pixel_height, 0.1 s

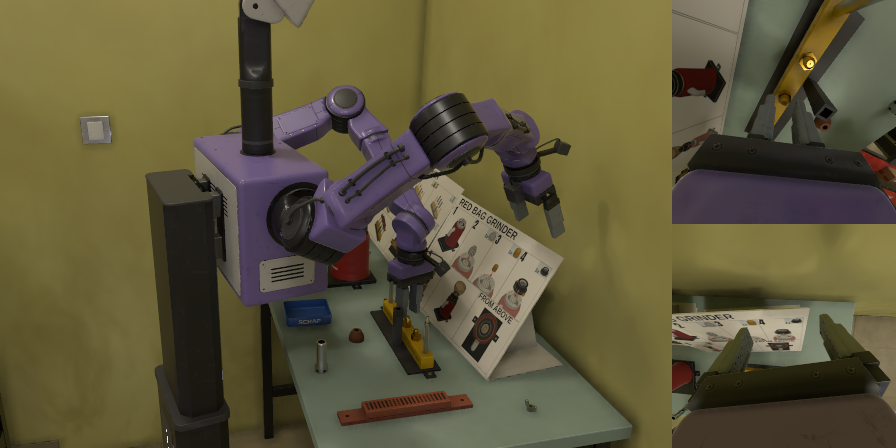R 419 481 1272, 39 90 20, 45 0 -89, 94. L 176 734 1362, 0 100 0, -84 0 -54, 26. Base. Camera 814, 1 36 93, 100 -1 0

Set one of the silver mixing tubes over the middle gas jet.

R538220333 L408296112500486500500
